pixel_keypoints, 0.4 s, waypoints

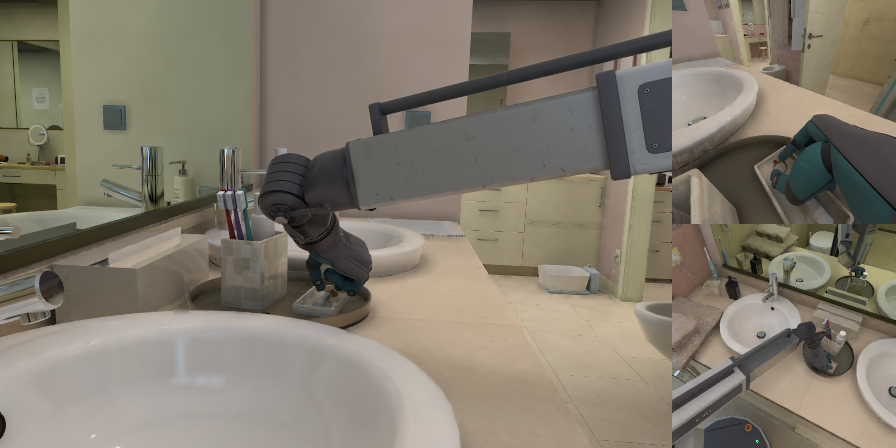R -9 93 876, -27 71 65, 94 4 34, 0, tips 16 34 121, 16 64 123, 7 33 78, -8 28 70, -17 30 62. Camera 254, 2 -99 -15

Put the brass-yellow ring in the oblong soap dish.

R519473484483559481508559489t500486501i499512500m499503508r499502508l500503508
